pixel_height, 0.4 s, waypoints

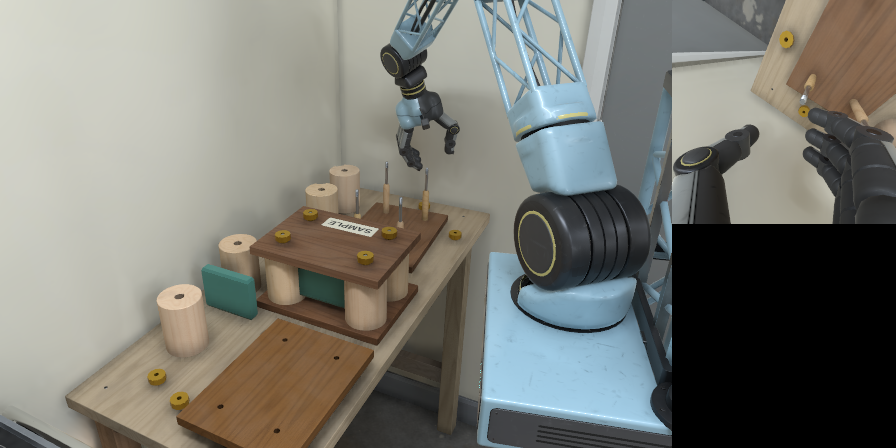R 231 562 1453, 30 94 18, -95 30 4, 62, tips 0 -46 176, 30 40 178, 0 40 178, -30 39 178. Base. Camera 754, -1 47 88, 100 3 0

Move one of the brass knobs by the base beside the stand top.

R427157163504544524499t500502501i500502500m500502500r500502500
